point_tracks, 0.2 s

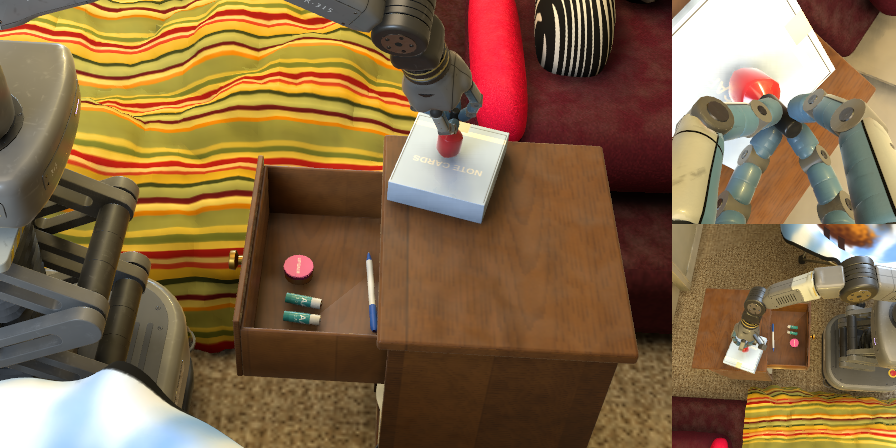R 151 -142 1351, 34 37 86, 93 -2 -36, 9, tips 0 -11 122, 12 0 124, 0 12 123, -11 0 123. Camera 1126, 2 -69 -73
0: (428.2, 66.5, 1.247)
1: (441.4, 113.9, 1.356)
2: (463.4, 112.7, 1.346)
3: (0.000, -0.011, 0.122)
4: (0.012, 0.000, 0.124)
5: (0.000, 0.012, 0.123)
6: (-0.011, 0.000, 0.123)

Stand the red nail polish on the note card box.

0: (427.9, 69.2, 1.251)
1: (444.4, 116.0, 1.358)
2: (459.5, 115.2, 1.351)
3: (0.000, -0.005, 0.120)
4: (0.001, 0.001, 0.118)
5: (0.001, 0.001, 0.117)
6: (-0.002, 0.001, 0.118)
